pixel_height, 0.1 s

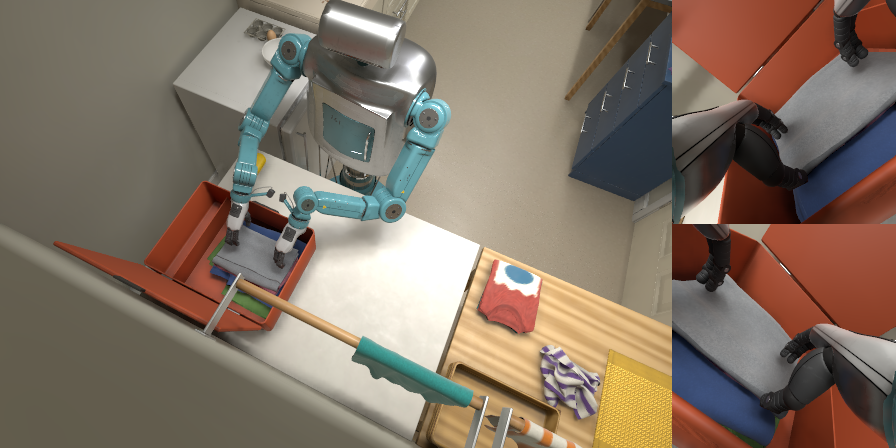R -303 1182 497, -5 99 -10, -40 -11 -91, 65, tips 15 7 124, 21 87 125, 4 87 125. L -147 1183 426, -5 99 -9, 46 10 88, 65, tips 15 -7 124, 21 -87 125, 4 -87 125. Base. Camera 1278, 1 91 41, 100 -2 0

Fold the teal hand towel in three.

R241231098501500500501t500499500i500500500m500501500 L286251097501500500501t500500500i500500500m500500500 B500500500
